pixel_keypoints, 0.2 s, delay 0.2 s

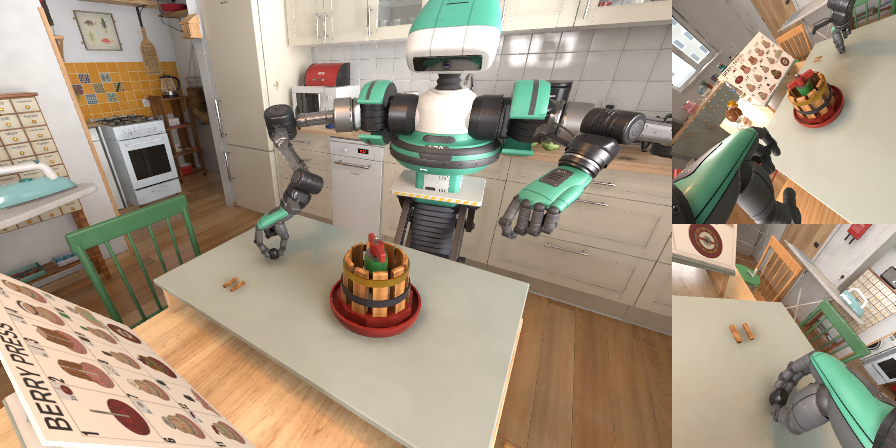R -171 75 865, 3 89 45, -100 -1 7, 19, tips 15 29 124, 24 63 126, 6 64 125, -10 43 56, -22 41 51. L 351 25 585, 2 89 45, 94 -17 29, 31, tips 16 -16 107, 16 -79 108, 6 -44 74, -10 -40 66, -22 -39 60. Base. Camera 595, -3 -89 -45

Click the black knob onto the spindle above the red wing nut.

R446454422455519430446520426t502518495i498490497m500492497r500500500l500500500 L704426500698514501675522499t500500500i500500500m500500499r500500500l501500500
